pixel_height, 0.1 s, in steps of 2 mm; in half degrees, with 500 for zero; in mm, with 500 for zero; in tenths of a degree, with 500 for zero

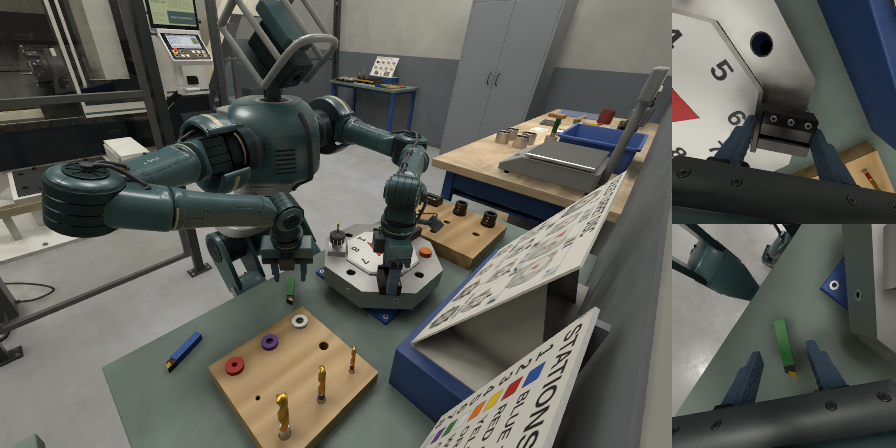R -91 493 573, -1 97 23, 100 0 6, 52. L 136 446 522, 0 100 0, 0 0 -100, 63. Base. Camera 1350, 2 51 86, 100 -4 0

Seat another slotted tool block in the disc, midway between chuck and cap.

R289275428 L388276452500500500490 B500500500
